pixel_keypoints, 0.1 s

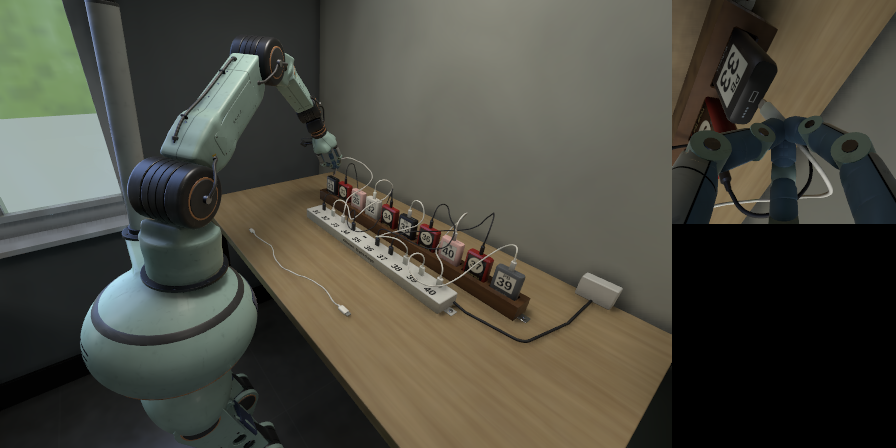R -5 -232 1265, 36 62 70, 73 -65 21, 0, tips 0 -6 146, 6 3 148, -6 3 148. Base. Camera 556, 3 -88 -48

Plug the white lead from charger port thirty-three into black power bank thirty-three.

R481377492494414496499405496t500506497i491495495m510494494
